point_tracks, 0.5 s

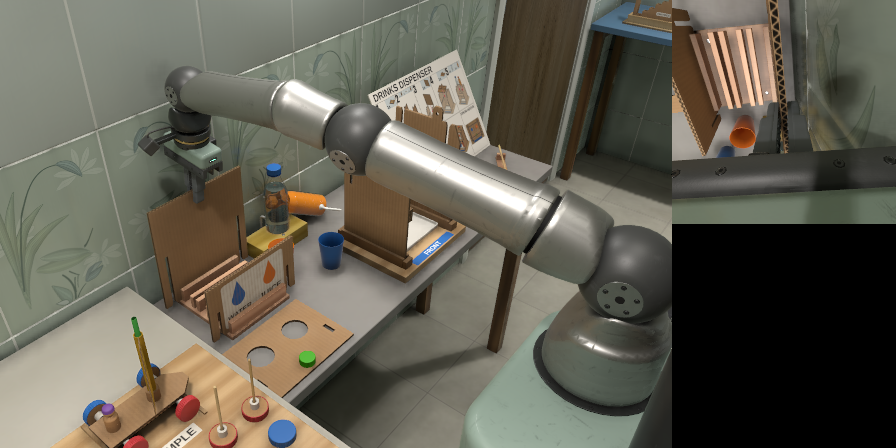R -270 -58 1202, -8 77 63, -76 -46 46, 7. Base. Camera 881, 0 -82 -58
0: (190.9, 139.9, 1.126)
1: (199.3, 196.1, 1.196)
2: (190.2, 190.0, 1.208)
base: (0.000, 0.000, 0.000)

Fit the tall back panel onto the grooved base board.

0: (190.7, 140.0, 1.126)
1: (198.8, 195.8, 1.197)
2: (189.9, 189.7, 1.209)
